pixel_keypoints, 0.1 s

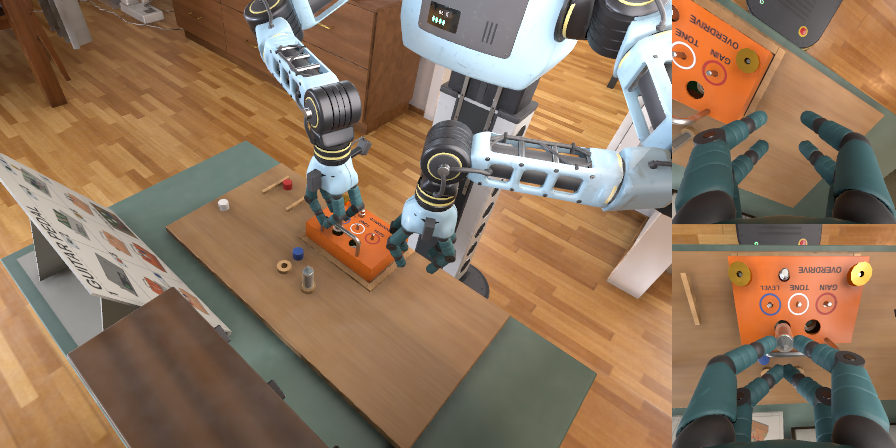R -6 -15 785, -1 71 70, 73 48 -48, 14, tips 18 -14 130, 19 16 130, -19 4 131, -19 -6 130. L 141 55 741, -5 69 72, 97 19 -12, 34, tips 19 25 131, 19 -25 131, -19 -25 131, -19 25 131. Base. Camera 665, 5 -71 -71

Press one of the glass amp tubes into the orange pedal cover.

R495407503492483498499490506t500518492i500472485m500472480r500527482 L594471500594551500566541500t500500500i500500500m500500500r500500500 B500500500
